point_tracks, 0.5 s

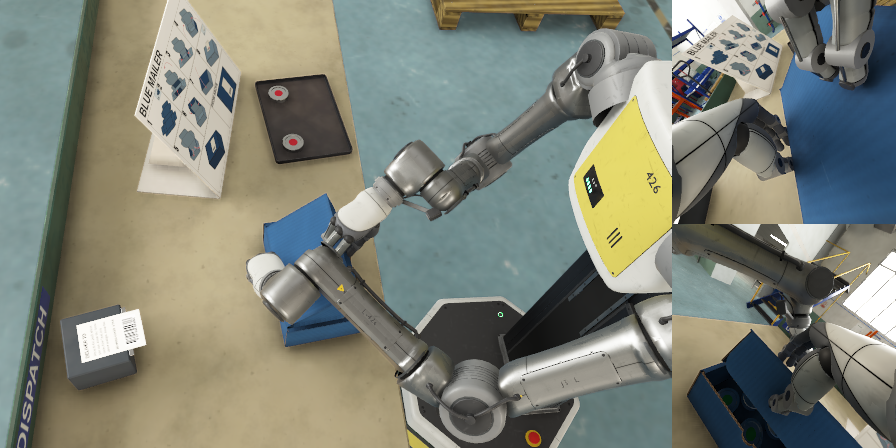R 6 65 1125, -38 66 64, -69 26 -68, 55, tips 13 14 134, 26 86 135, 7 85 135, -11 43 71. L -131 134 1171, -11 53 84, 42 79 -44, 18, tips 16 -34 134, 25 -67 135, 7 -68 135, -11 -43 72. Base. Camera 1141, 11 -53 -84
0: (364.0, 215.2, 1.048)
1: (351.3, 251.0, 1.151)
2: (324.8, 262.4, 1.100)
3: (0.013, 0.014, 0.134)
4: (0.026, 0.086, 0.135)
5: (0.007, 0.085, 0.135)
6: (-0.011, 0.043, 0.071)
10: (271.6, 261.1, 1.070)
11: (273.8, 296.9, 1.163)
12: (266.9, 281.2, 1.179)
13: (0.016, -0.034, 0.134)
14: (0.025, -0.067, 0.135)
15: (0.007, -0.068, 0.135)
16: (-0.011, -0.043, 0.072)
base: (0.000, 0.000, 0.000)

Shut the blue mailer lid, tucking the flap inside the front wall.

0: (366.2, 216.8, 1.061)
1: (350.9, 253.6, 1.159)
2: (327.3, 263.5, 1.110)
3: (0.014, 0.019, 0.134)
5: (0.007, 0.086, 0.135)
6: (-0.011, 0.044, 0.070)
10: (272.0, 260.9, 1.070)
11: (274.0, 296.8, 1.163)
12: (267.2, 281.0, 1.179)
14: (0.026, -0.068, 0.136)
15: (0.007, -0.067, 0.135)
